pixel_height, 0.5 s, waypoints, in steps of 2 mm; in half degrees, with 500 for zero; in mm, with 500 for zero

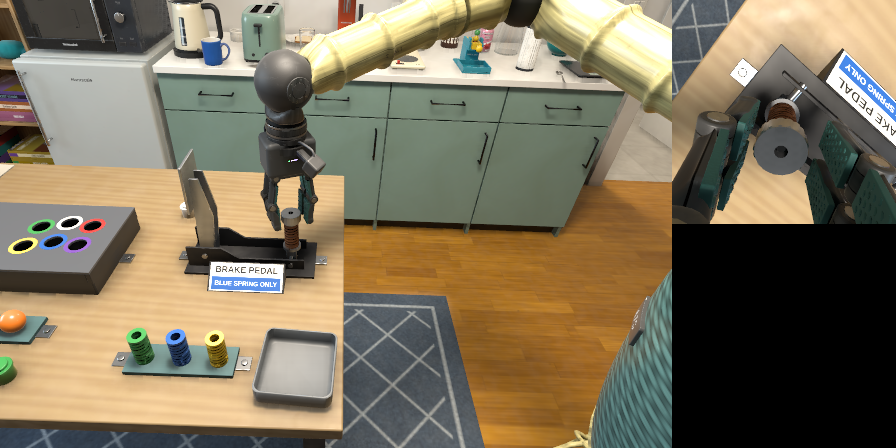R -68 435 608, 0 100 0, -92 0 -39, 46. Camera 1402, 2 60 80, 100 -3 0

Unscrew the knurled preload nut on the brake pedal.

R289210484500618500500
